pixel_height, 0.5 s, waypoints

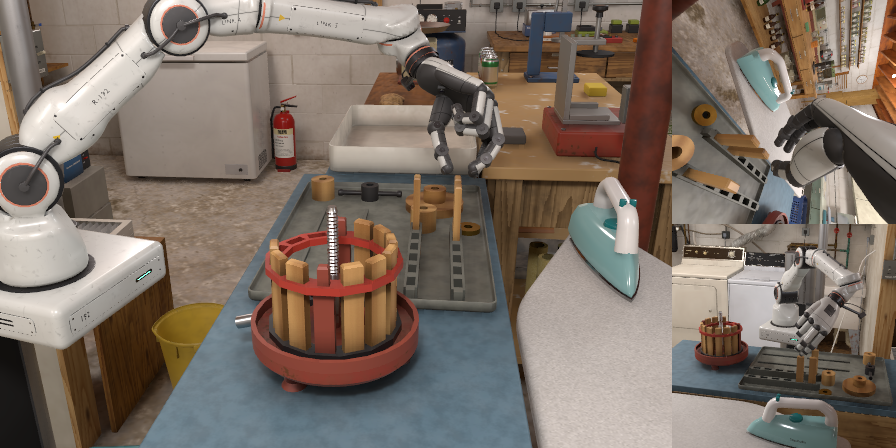R 215 366 1163, -13 79 -60, 98 0 -21, 25, tips 21 43 177, 34 89 179, 9 89 178, -14 57 94, -30 55 84. Base. Camera 538, -1 38 93, 100 2 0

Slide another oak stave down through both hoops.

R459187128500499499499t500500500m500500500r500500500l501500500 B500500500
